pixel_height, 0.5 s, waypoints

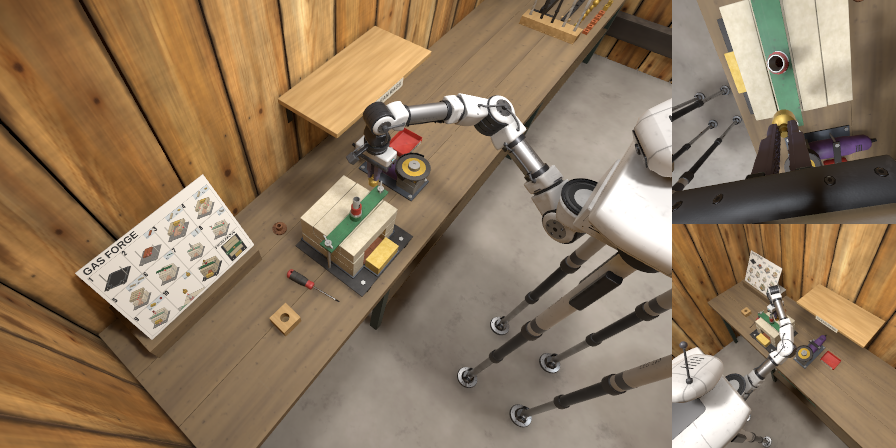R 101 928 756, 1 100 0, -77 1 64, 11. Base. Camera 1252, -1 85 53, 100 1 0

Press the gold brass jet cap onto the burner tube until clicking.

R357182349500500501489
